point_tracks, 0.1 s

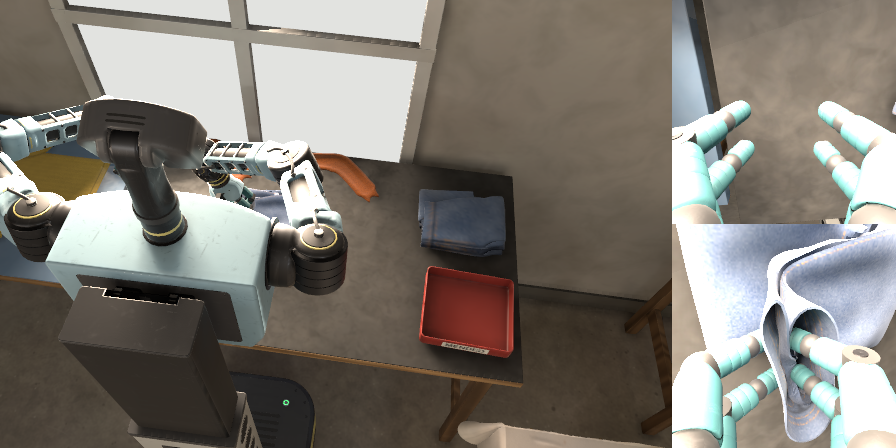R -249 -31 1505, 29 58 76, 95 -7 -31, 1, tips 19 -12 128, 19 6 128, -19 12 131, -19 -8 126. L -505 -127 1488, 6 58 81, 99 6 -12, 51, tips 18 34 131, 19 -33 131, -19 -34 131, -19 34 131. Base. Camera 2048, 2 -57 -82
0: (221.6, 182.6, 1.414)
1: (238.1, 211.6, 1.508)
2: (245.3, 211.0, 1.502)
3: (0.019, -0.012, 0.128)
4: (0.019, 0.006, 0.128)
5: (-0.019, 0.012, 0.131)
6: (-0.019, -0.008, 0.126)
10: (126.6, 143.1, 1.390)
11: (156.1, 175.5, 1.483)
12: (130.4, 174.0, 1.492)
13: (0.018, 0.034, 0.131)
14: (0.019, -0.033, 0.131)
15: (-0.019, -0.034, 0.131)
16: (-0.019, 0.034, 0.131)
base: (0.000, 0.000, 0.000)

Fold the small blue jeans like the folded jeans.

0: (221.2, 182.4, 1.414)
1: (237.8, 211.5, 1.508)
2: (244.6, 210.9, 1.502)
3: (0.019, 0.010, 0.116)
4: (0.019, -0.024, 0.105)
5: (-0.019, -0.027, 0.102)
6: (-0.019, 0.022, 0.106)
10: (126.7, 143.1, 1.390)
11: (156.2, 175.5, 1.483)
12: (130.3, 174.0, 1.492)
14: (0.019, -0.034, 0.131)
